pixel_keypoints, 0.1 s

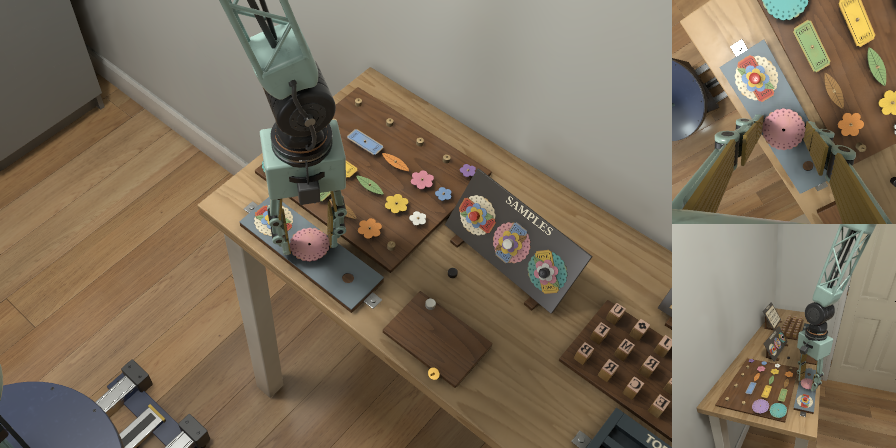R -47 20 1378, 1 58 81, 98 -15 9, 68. Base. Camera 1185, -1 -58 -81

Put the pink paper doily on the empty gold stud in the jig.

R469451500449521500496510500 B500500500
